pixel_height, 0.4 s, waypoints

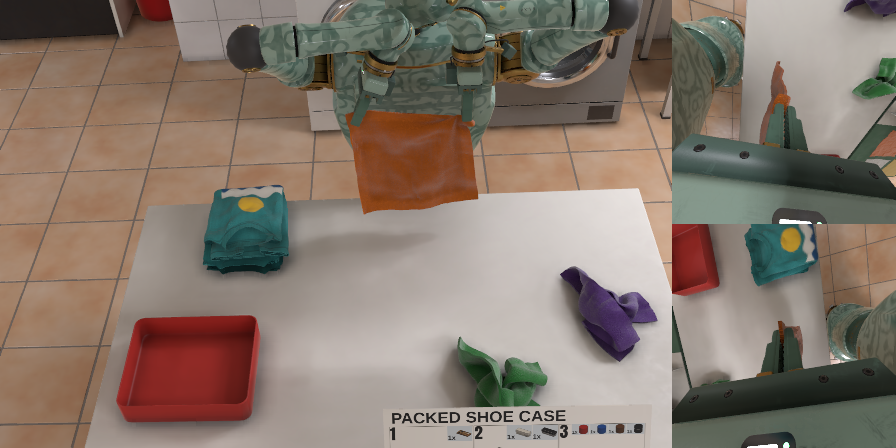R -43 1147 1465, -40 90 -16, -3 16 99, 3. L 189 1145 1455, -2 98 -17, -3 -17 -98, 4. Base. Camera 1455, -5 71 71, 100 8 0

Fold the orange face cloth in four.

R355126307500500500497 L467122307500501499496 B500500500
